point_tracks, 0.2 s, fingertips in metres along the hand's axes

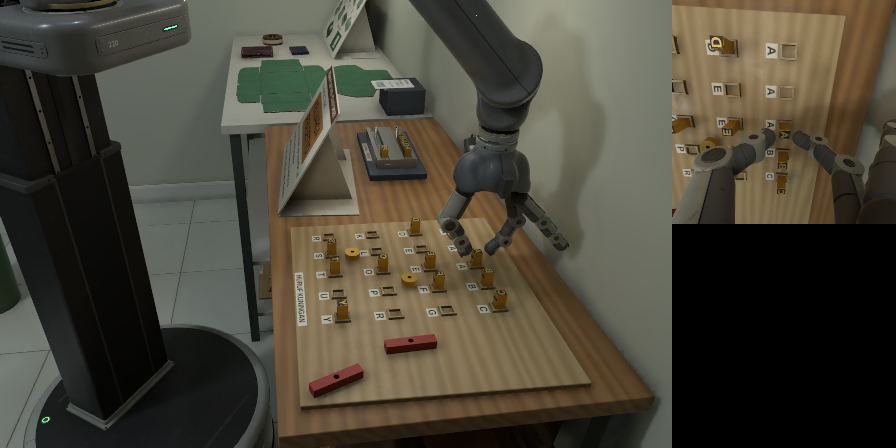R 237 32 892, 0 85 53, 99 -5 9, 22, tips 0 -24 175, 30 124 157, 0 22 178, -30 125 157. Base. Camera 1372, 0 -85 -53
0: (489.2, 177.7, 0.829)
1: (465.6, 243.1, 0.890)
2: (490.3, 241.8, 0.894)
3 thumb: (0.000, -0.024, 0.175)
4 index: (0.030, 0.124, 0.157)
5 middle: (0.000, 0.022, 0.178)
6 ring: (-0.030, 0.125, 0.157)
base: (0.000, 0.000, 0.000)

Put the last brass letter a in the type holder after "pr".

0: (487.9, 182.7, 0.834)
1: (466.8, 247.5, 0.895)
2: (487.5, 246.3, 0.898)
3 thumb: (0.000, -0.020, 0.175)
5 middle: (0.000, 0.018, 0.178)
6 ring: (-0.030, 0.124, 0.158)
